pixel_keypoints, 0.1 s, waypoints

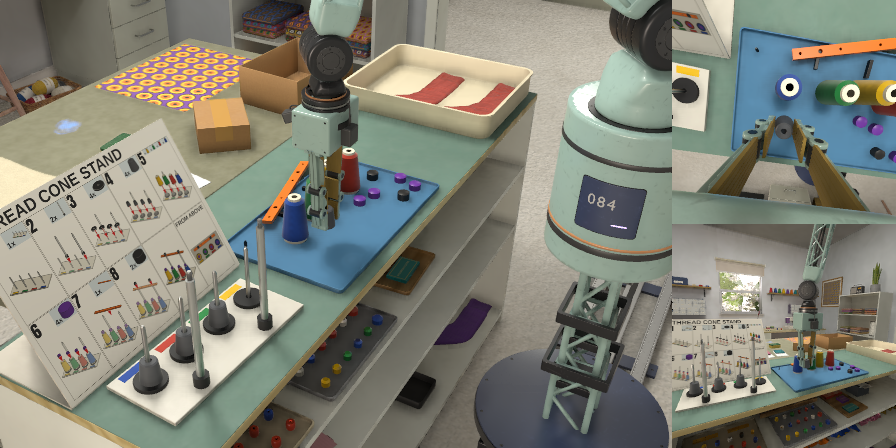R -20 -23 1594, -1 83 55, 48 -48 73, 36. Base. Camera 931, 1 -84 -54

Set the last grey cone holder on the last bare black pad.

R465398443459490445472473444 B500500500
